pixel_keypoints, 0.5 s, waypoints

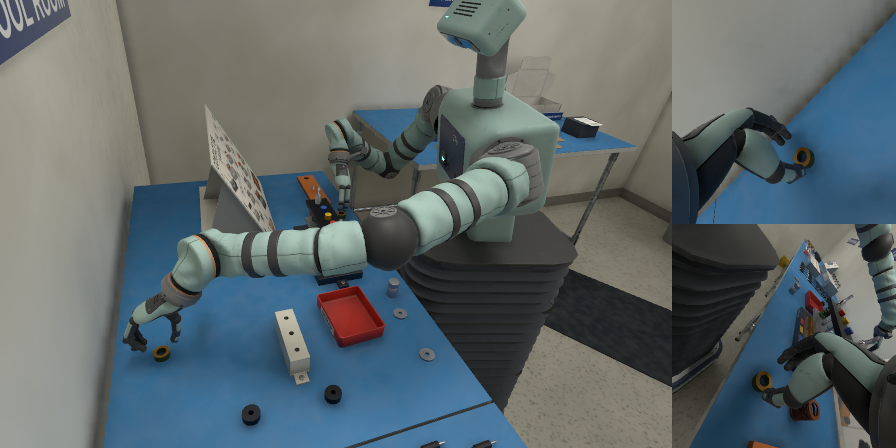R 18 -60 1175, -8 84 53, 9 54 -84, 38, tips 13 14 104, 18 65 106, 3 64 106. L -314 205 714, -7 84 53, 94 -13 32, 38, tips 12 -14 105, 20 -64 105, 6 -65 105. Base. Camera 619, 7 -84 -53

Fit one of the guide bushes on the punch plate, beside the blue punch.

R509426515504472517506490511t500500501i500500500m500500500 L310595502342666502304678500t500500500i501499500m500500500 B500500500
